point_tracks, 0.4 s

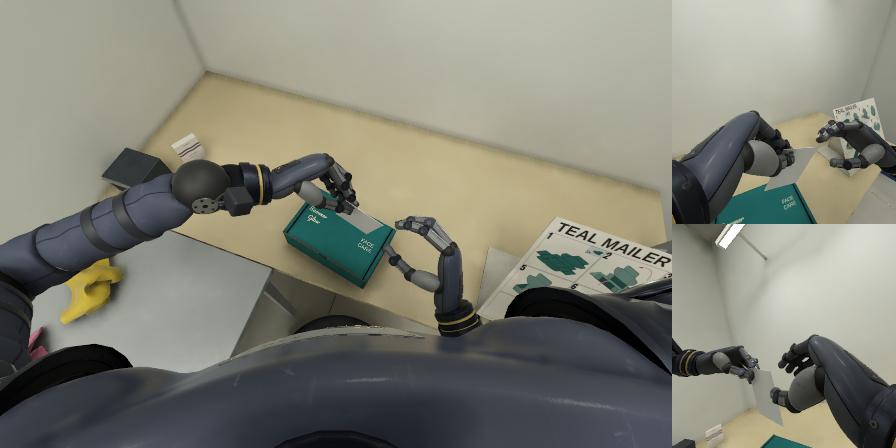R 101 24 460, -77 -51 39, 40 -85 -34, 32, tips 15 23 124, 21 70 126, 4 70 125, -13 70 122, -28 72 110. L 22 -35 467, 70 50 52, -57 82 -2, 0, tips 16 -39 125, 20 -50 126, 4 -49 125, -12 -47 121, -27 -49 109. Base. Head -7 65. Camera 723, 0 -42 -91
0: (464.8, 281.0, 0.414)
1: (388.8, 250.6, 0.469)
2: (403.6, 224.5, 0.451)
3: (0.015, 0.023, 0.124)
4: (0.021, 0.070, 0.126)
5: (0.004, 0.070, 0.125)
6: (-0.013, 0.070, 0.122)
7: (-0.028, 0.072, 0.110)
10: (292.4, 158.1, 0.405)
11: (344.6, 207.2, 0.467)
12: (351.4, 197.4, 0.467)
13: (0.016, -0.039, 0.125)
14: (0.020, -0.050, 0.126)
15: (0.004, -0.049, 0.125)
16: (-0.012, -0.047, 0.121)
17: (-0.027, -0.049, 0.109)
base: (0.000, 0.000, 0.000)
head: (-0.121, 1.135)

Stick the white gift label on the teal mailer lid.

0: (474.7, 276.1, 0.385)
1: (392.4, 244.3, 0.440)
2: (408.4, 216.1, 0.422)
4: (0.021, 0.069, 0.126)
10: (289.1, 143.5, 0.376)
11: (345.2, 198.0, 0.438)
12: (352.4, 187.5, 0.438)
13: (0.012, -0.050, 0.121)
14: (0.020, -0.042, 0.123)
15: (0.004, -0.048, 0.124)
16: (-0.012, -0.045, 0.121)
